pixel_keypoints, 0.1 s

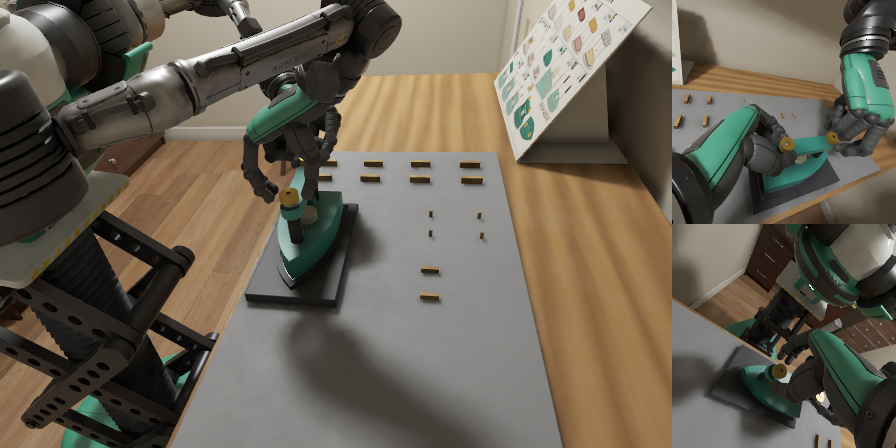R -61 -43 559, 10 78 61, -97 -4 22, 33, tips 15 23 124, 24 71 125, 6 71 125, -10 40 66, -21 39 59. L -41 -94 651, -10 95 -29, -98 -3 21, 8, tips 18 -31 124, 17 -62 124, 6 -45 63, -10 -43 56, -22 -42 51. Base. Camera 442, -9 -80 -60

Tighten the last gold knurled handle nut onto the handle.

R434311505473439522430455483t500499500i500501500m500500500r500500500l500500499 L481304507466409507480409510t503480493i501515495m500500501r500500500l501500501 B500500500
